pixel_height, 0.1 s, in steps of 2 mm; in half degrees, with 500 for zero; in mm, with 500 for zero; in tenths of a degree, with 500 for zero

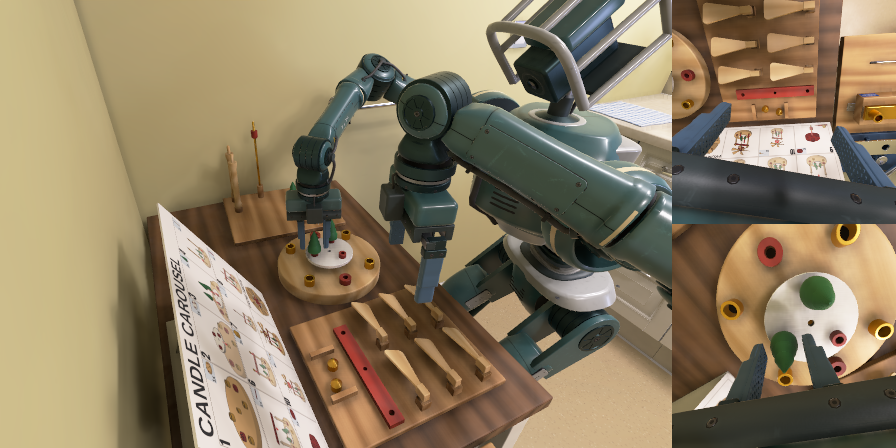R -37 500 677, 0 100 0, 99 0 10, 40. L 105 325 399, 0 100 0, 15 -1 -99, 110. Base. Camera 1388, 1 55 83, 100 -2 0

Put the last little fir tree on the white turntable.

R313230459500500500500 L408261531 B500500500
